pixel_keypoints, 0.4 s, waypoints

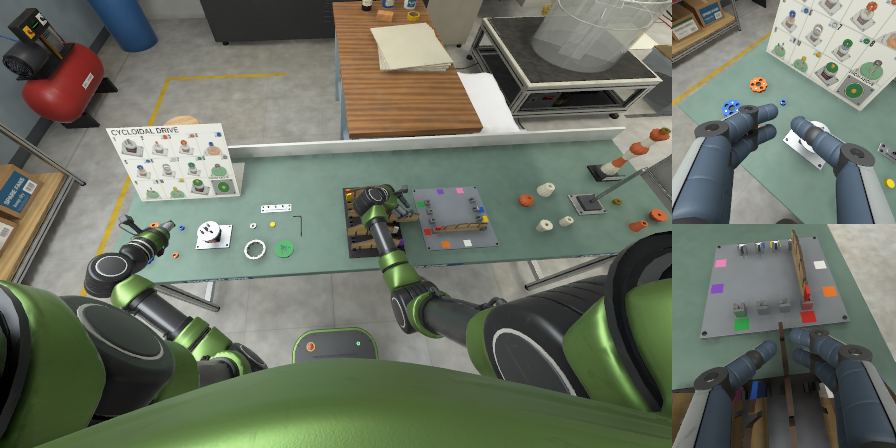R 270 -58 952, 76 32 56, 1 86 -51, 13, tips 0 -16 146, 12 14 147, -12 15 147. L -531 18 741, -47 -23 85, 78 -55 29, 13, tips 0 15 145, 12 -14 146, -12 -14 146. Base. Camera 921, 0 -47 -89

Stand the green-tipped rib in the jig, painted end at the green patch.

R547466536567479530568486537t500507500i500493500m500493500 L315525500327502502314513499t500500500i500500500m500500500 B500499500
